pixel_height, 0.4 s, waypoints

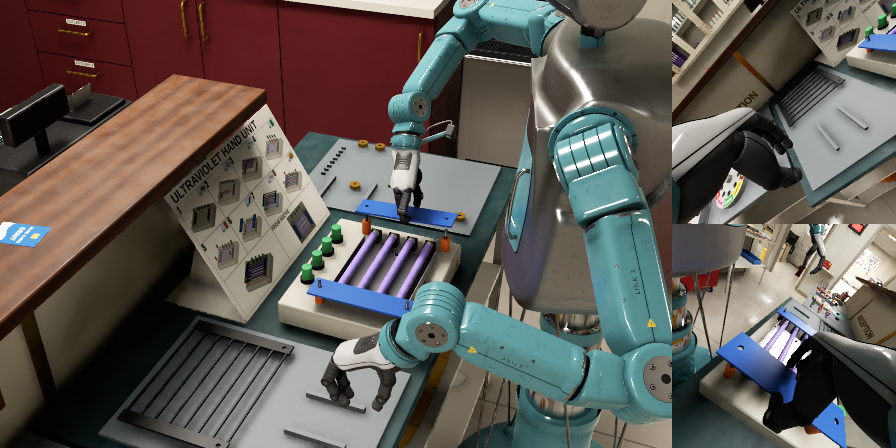R 141 942 1422, 16 99 -7, -39 0 -92, 28, tips 16 17 107, 16 76 108, 6 45 63. L 20 867 835, 0 100 0, 94 0 -34, 30, tips 15 -24 124, 23 -69 125, 7 -70 125. Base. Camera 1070, -1 56 83, 100 2 0

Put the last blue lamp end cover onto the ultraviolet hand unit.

R412217122503500507485t500509498i501491497m500500501 L361397203500500500499t500499500i500500500m500500500
